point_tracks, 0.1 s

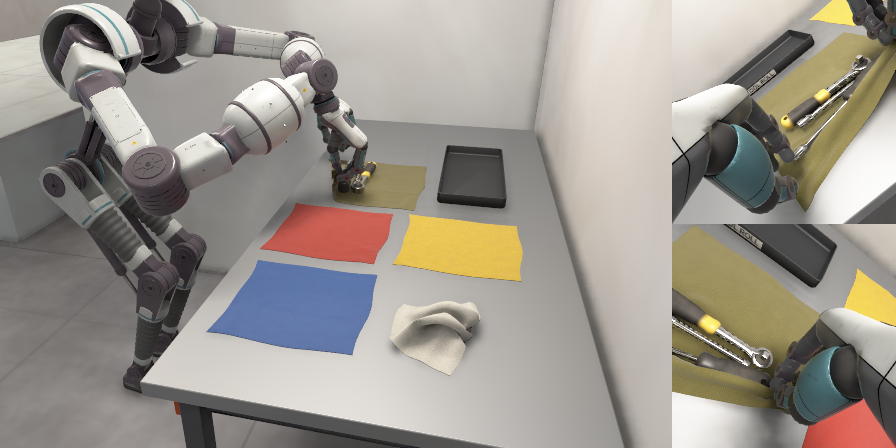R 9 -133 1423, -25 84 48, 94 33 -8, 0, tips 23 57 150, 32 67 154, 6 65 153. L 4 -239 1655, 8 91 40, -91 -10 41, 17, tips 21 -39 153, 30 -77 155, 5 -76 155. Base. Camera 1435, 0 -90 -44
0: (351.0, 128.8, 1.365)
1: (334.9, 170.3, 1.424)
2: (342.2, 172.8, 1.422)
3: (0.023, 0.057, 0.150)
4: (0.032, 0.067, 0.154)
5: (0.006, 0.065, 0.153)
10: (333.1, 103.7, 1.607)
11: (330.9, 143.3, 1.663)
12: (341.9, 143.8, 1.648)
13: (0.021, -0.039, 0.153)
14: (0.030, -0.077, 0.155)
15: (0.005, -0.076, 0.155)
base: (0.000, 0.000, 0.000)

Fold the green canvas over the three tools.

0: (351.1, 129.0, 1.365)
1: (335.0, 170.4, 1.423)
2: (342.3, 172.9, 1.422)
3: (0.025, 0.080, 0.138)
4: (0.029, 0.048, 0.145)
5: (0.007, 0.059, 0.149)
10: (333.0, 107.7, 1.612)
11: (330.9, 147.1, 1.668)
12: (341.9, 147.6, 1.653)
13: (0.021, -0.039, 0.152)
14: (0.030, -0.076, 0.155)
15: (0.006, -0.076, 0.155)
